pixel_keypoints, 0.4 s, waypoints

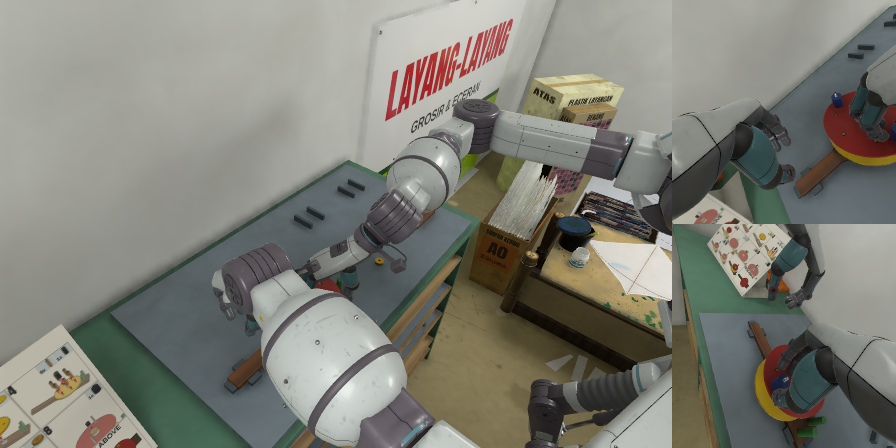R -17 168 938, -7 78 62, -100 -3 -8, 35, tips 21 30 153, 34 85 155, 9 86 154. L -182 184 831, -6 78 62, 64 50 -58, 34, tips 21 -31 153, 34 -85 154, 9 -86 154. Base. Camera 1677, 7 -78 -63

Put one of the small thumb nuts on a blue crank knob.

R497523459508587463479587462t500499500i500499500m500500500 L401574500413650502401627498t500500500m500500500 B500500500
